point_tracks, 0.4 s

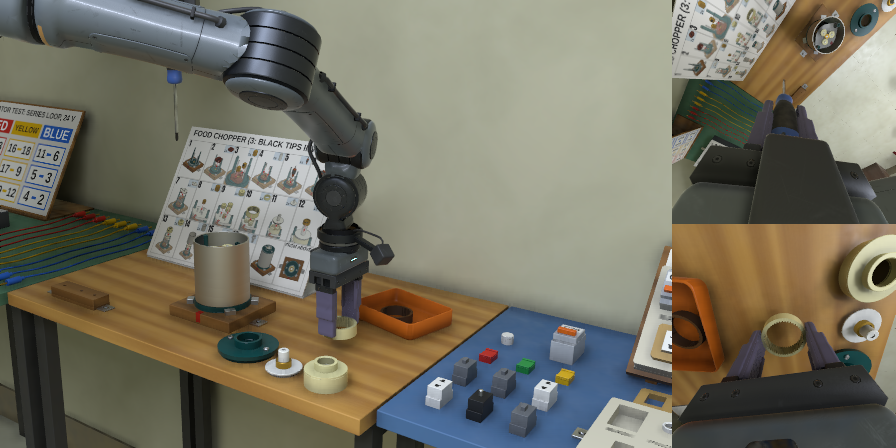R 5 153 1198, -1 96 27, -56 22 -80, 54. L -286 -295 1346, -1 96 26, -9 26 -96, 30. Base. Camera 514, 1 -96 -27
0: (338.9, 247.6, 1.166)
1: (350.9, 313.0, 1.228)
2: (324.5, 328.2, 1.169)
10: (170.3, -15.1, 1.314)
11: (168.9, 56.8, 1.322)
12: (177.2, 55.3, 1.370)
base: (0.000, 0.000, 0.000)

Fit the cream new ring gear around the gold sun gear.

0: (330.5, 185.0, 1.150)
1: (341.3, 255.3, 1.208)
2: (317.6, 266.0, 1.157)
10: (170.3, -15.3, 1.314)
11: (171.5, 56.2, 1.336)
12: (174.9, 55.6, 1.355)
